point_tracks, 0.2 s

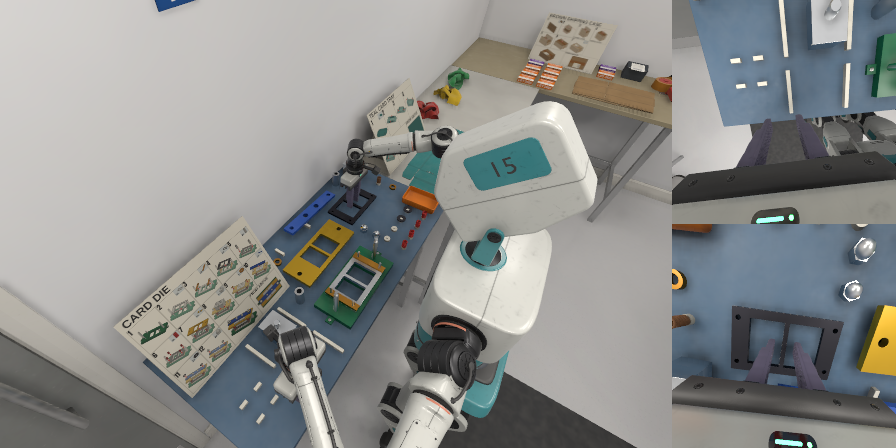R 70 -93 1408, -1 66 75, -56 62 -55, 34. L -78 401 838, -2 66 75, 52 -64 57, 44. Base. Camera 1896, 2 -66 -75
0: (353.3, 178.3, 1.318)
1: (355.4, 196.6, 1.423)
2: (348.3, 204.3, 1.393)
10: (300.4, 369.5, 0.748)
11: (310.5, 374.4, 0.856)
12: (295.6, 398.2, 0.819)
base: (0.000, 0.000, 0.000)

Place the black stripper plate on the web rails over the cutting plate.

0: (353.3, 179.8, 1.323)
1: (355.3, 197.9, 1.428)
2: (348.3, 205.6, 1.398)
10: (300.5, 369.6, 0.748)
11: (310.6, 374.4, 0.856)
12: (295.6, 398.2, 0.819)
